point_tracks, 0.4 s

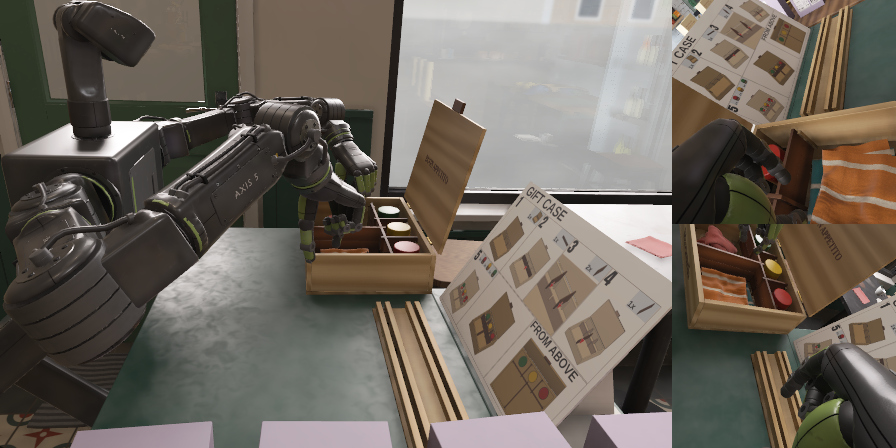R -18 34 767, -4 92 39, 59 -29 76, 32, tips 15 14 124, 15 79 125, 6 43 74, -10 40 66, -22 39 60. L 38 -45 1134, 2 95 31, -62 -23 75, 14, tips 15 -26 125, 15 -67 126, 6 -43 74, -10 -40 66, -21 -39 60. Base. Camera 1347, 4 -92 -38
0: (325.9, 169.6, 0.721)
1: (312.4, 250.9, 0.748)
2: (332.9, 240.0, 0.787)
3: (0.015, 0.014, 0.124)
4: (0.015, 0.079, 0.125)
5: (0.006, 0.043, 0.074)
6: (-0.010, 0.040, 0.066)
7: (-0.022, 0.039, 0.060)
10: (351.0, 150.1, 1.097)
11: (346.9, 201.5, 1.147)
12: (356.8, 204.6, 1.121)
13: (0.015, -0.026, 0.125)
14: (0.015, -0.067, 0.126)
15: (0.006, -0.043, 0.074)
16: (-0.010, -0.040, 0.066)
17: (-0.021, -0.039, 0.060)
base: (0.000, 0.000, 0.000)

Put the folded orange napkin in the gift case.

0: (325.9, 169.9, 0.721)
1: (312.3, 251.2, 0.748)
2: (332.9, 240.2, 0.787)
5: (0.006, 0.044, 0.073)
6: (-0.010, 0.040, 0.065)
7: (-0.021, 0.039, 0.060)
10: (351.5, 153.2, 1.087)
11: (347.7, 205.4, 1.135)
12: (359.4, 207.8, 1.112)
13: (0.015, -0.026, 0.124)
14: (0.015, -0.067, 0.125)
